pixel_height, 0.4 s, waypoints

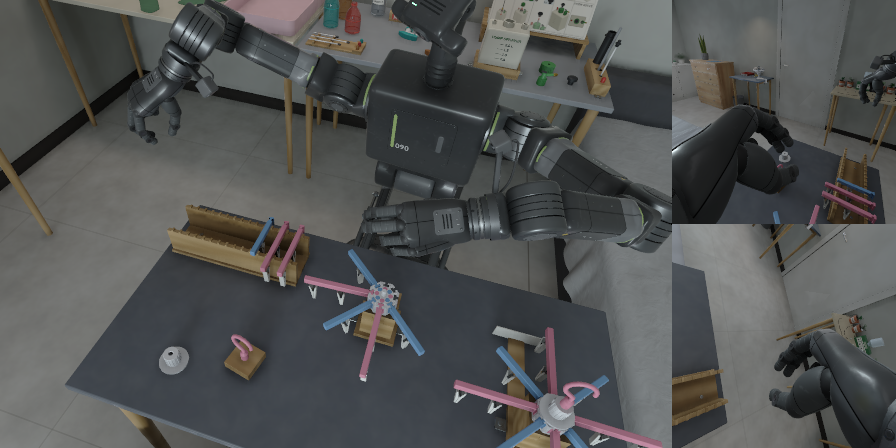R -318 521 715, -8 97 22, -88 4 -47, 23, tips 15 28 125, 24 66 126, 6 66 125, -10 40 66, -22 39 60. L 96 482 462, -57 67 48, 80 34 49, 23, tips 15 -28 124, 23 -66 125, 6 -66 125, -10 -40 66, -21 -39 59. Base. Camera 861, 4 73 68, 100 -6 0

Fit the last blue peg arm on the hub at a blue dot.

R160132340500500500501t500500500i500500500m500500500r500501499l500500500 L316230286472521475501t500500500i500500500m500500500r500500500l500500500 B500500500
